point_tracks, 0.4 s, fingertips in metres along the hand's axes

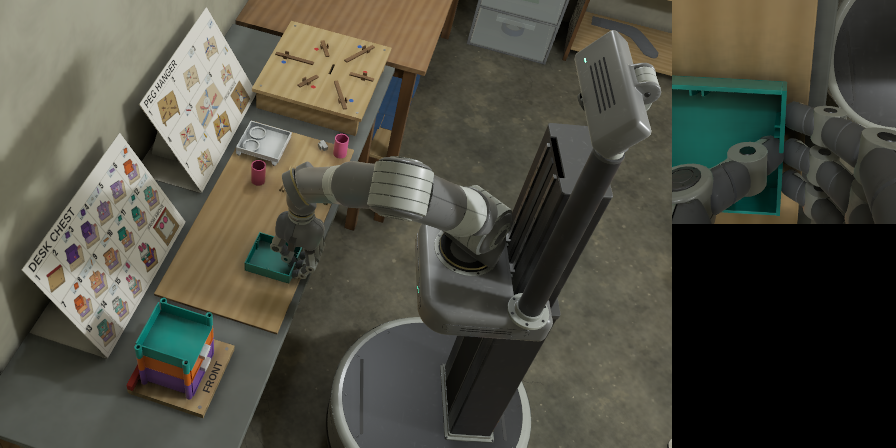R -96 92 1949, -9 63 77, 95 29 -12, 0, tips 0 -12 174, 30 7 177, 0 7 177, -30 7 178. Base. Camera 1608, 9 -63 -77
0: (298.6, 229.7, 1.857)
1: (291.9, 259.4, 1.950)
2: (299.7, 261.8, 1.948)
3 thumb: (0.000, -0.012, 0.174)
4 index: (0.030, 0.007, 0.177)
5 middle: (0.000, 0.007, 0.177)
6 ring: (-0.030, 0.007, 0.178)
base: (0.000, 0.000, 0.000)

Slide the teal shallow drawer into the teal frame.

0: (295.1, 221.4, 1.808)
1: (288.3, 252.2, 1.901)
2: (296.3, 254.6, 1.899)
3 thumb: (0.000, 0.020, 0.155)
4 index: (0.030, -0.010, 0.169)
5 middle: (0.000, -0.009, 0.169)
6 ring: (-0.030, -0.010, 0.169)
